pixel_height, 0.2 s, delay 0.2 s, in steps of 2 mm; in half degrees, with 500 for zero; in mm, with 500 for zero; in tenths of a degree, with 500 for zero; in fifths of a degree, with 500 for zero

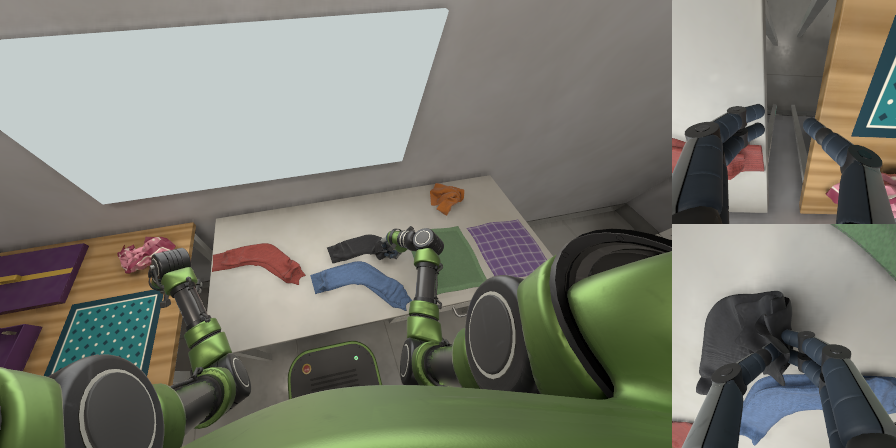R 211 856 421, -13 98 12, 73 18 -66, 0, tips 0 -9 146, 12 6 147, -12 5 147. L -523 818 245, 0 100 0, -99 0 -15, 42, tips 0 30 145, 12 -29 147, -12 -29 147. Base. Head -11 57. Camera 1701, 0 84 54, 100 0 0

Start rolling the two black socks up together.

R385248425480501479500t500527484i500479489m500480489 L187290441500500500501t500500500i500500500m500500500 B500500500
